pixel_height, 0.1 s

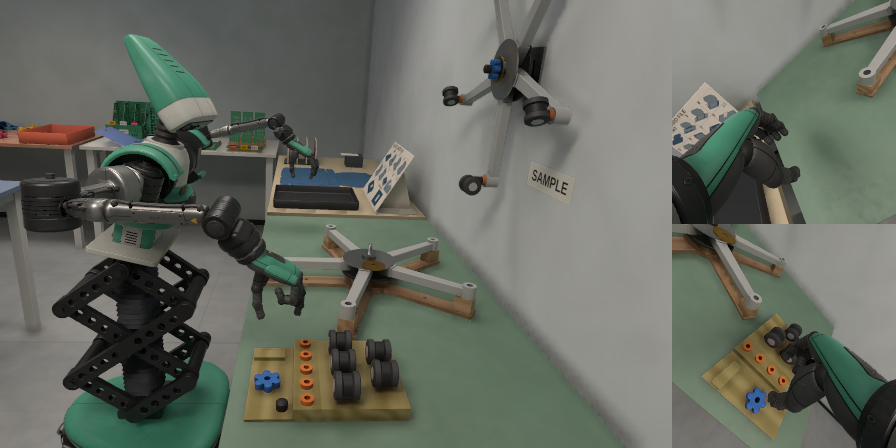R -83 439 792, 0 100 -2, 96 0 29, 36, tips 15 12 124, 15 82 126, 6 44 74, -10 40 66, -21 39 60. L -107 383 1757, 0 100 0, -100 0 2, 53, tips 15 -13 125, 21 -80 126, 4 -80 125, -13 -80 121, -28 -82 109. Base. Camera 590, 2 31 95, 100 -6 0

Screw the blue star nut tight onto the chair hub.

R270336109501506500501t500500500i500500500m500500500r500499500l500500500 L301174207t500500500i500500500m500500500r500500500l500500500 B500500500
